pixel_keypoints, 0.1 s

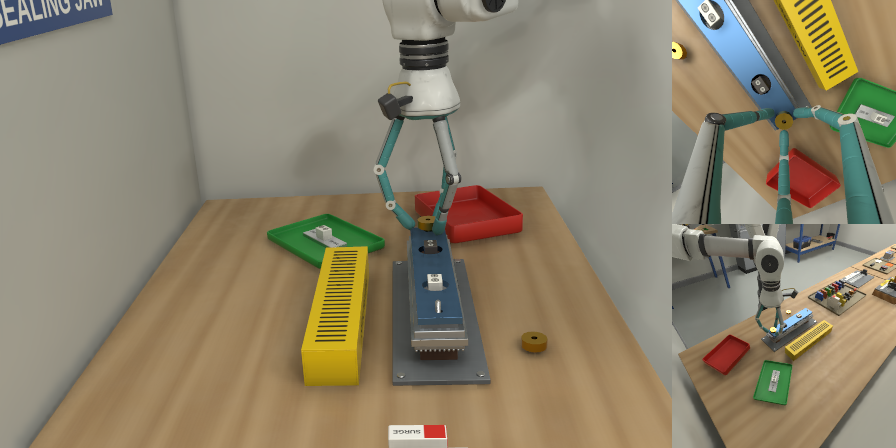R 123 -5 955, 7 93 36, -39 -31 87, 34, tips 0 -24 199, 20 12 199, -21 12 200. Base. Camera 429, -7 -93 -36

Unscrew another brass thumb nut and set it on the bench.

R589362500588503503594484497t500505500i496497500m504497500 B500500500
